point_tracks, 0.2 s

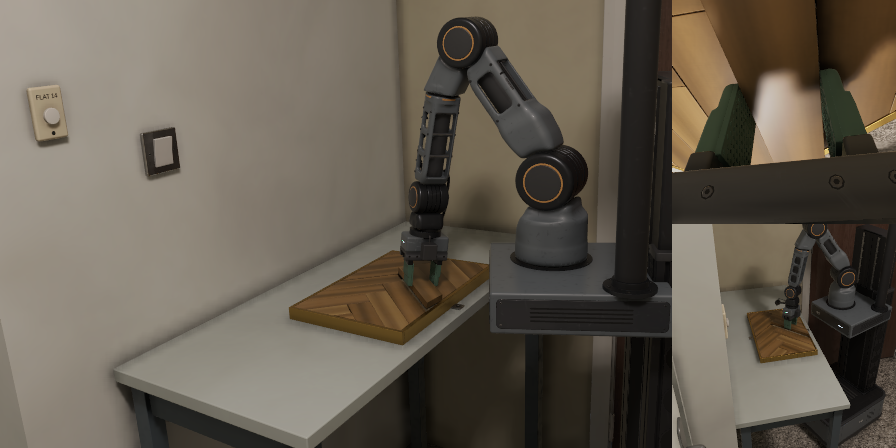R 192 123 1565, -5 97 24, 99 1 17, 48. Base. Camera 602, -7 -96 -27
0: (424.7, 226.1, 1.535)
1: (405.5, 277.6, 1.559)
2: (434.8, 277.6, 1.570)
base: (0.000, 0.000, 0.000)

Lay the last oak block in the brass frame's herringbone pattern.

0: (421.9, 226.9, 1.534)
1: (407.1, 279.0, 1.559)
2: (432.2, 277.8, 1.569)
